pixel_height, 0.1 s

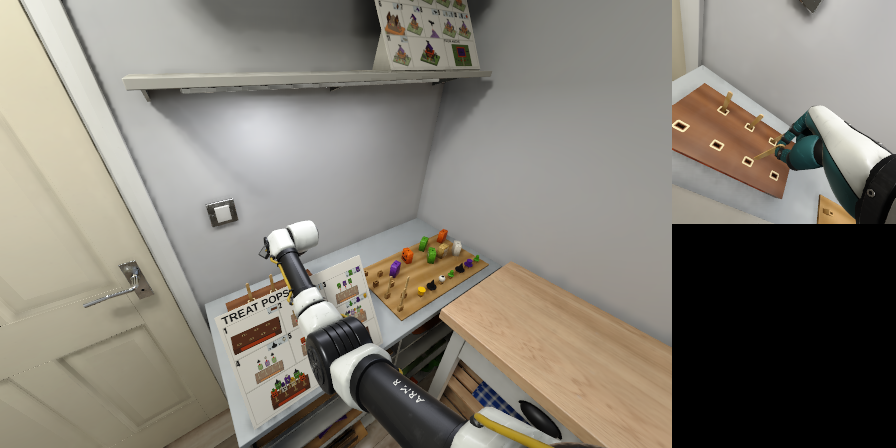R -155 574 610, 0 100 0, -54 0 84, 0, tips 15 41 124, 16 54 126, 6 45 63, -10 43 56, -22 42 51. Base. Head -23 33. Camera 759, 0 54 84, 100 0 0

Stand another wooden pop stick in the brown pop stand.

R288268184500500500500t502508497i501491497m500500500r500500500l500500500 B500501497
